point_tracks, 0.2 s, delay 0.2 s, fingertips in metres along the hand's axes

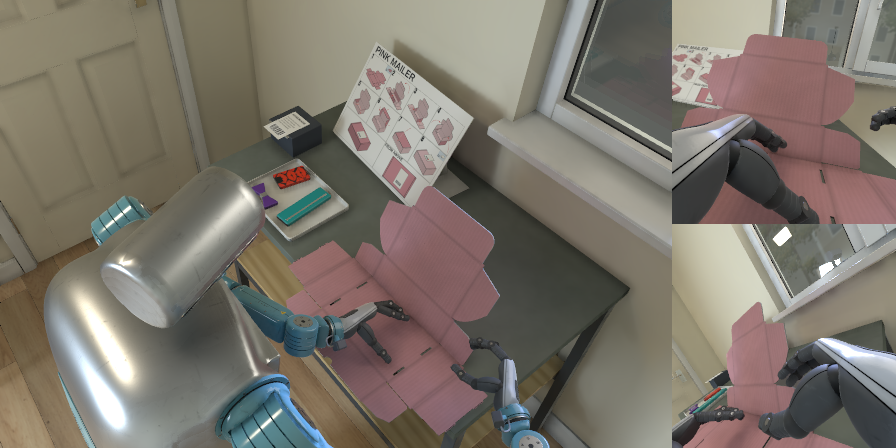R 266 270 1209, -71 -32 63, 64 -67 38, 50, tips 15 14 124, 21 79 125, 4 79 125. L 130 248 1313, 79 54 28, -39 81 -44, 90, tips 15 6 125, 21 -96 127, 4 -101 126. Base. Camera 1173, 0 -67 -74
0: (519.1, 384.4, 1.134)
1: (456.1, 368.7, 1.195)
2: (475.2, 342.7, 1.222)
3 thumb: (0.015, 0.014, 0.124)
4 index: (0.021, 0.079, 0.125)
5 middle: (0.004, 0.079, 0.125)
10: (351.2, 307.9, 1.279)
11: (384.8, 357.7, 1.289)
12: (402.3, 313.4, 1.338)
13 thumb: (0.015, 0.006, 0.125)
14 index: (0.021, -0.096, 0.127)
15 middle: (0.004, -0.101, 0.126)
base: (0.000, 0.000, 0.000)

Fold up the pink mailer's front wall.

0: (497.6, 397.2, 1.101)
1: (440.1, 383.9, 1.186)
2: (458.9, 354.4, 1.199)
3 thumb: (0.015, 0.013, 0.125)
10: (353.9, 294.7, 1.289)
11: (375.1, 348.8, 1.310)
12: (404.9, 309.6, 1.338)
13 thumb: (0.015, 0.007, 0.125)
14 index: (0.021, -0.101, 0.125)
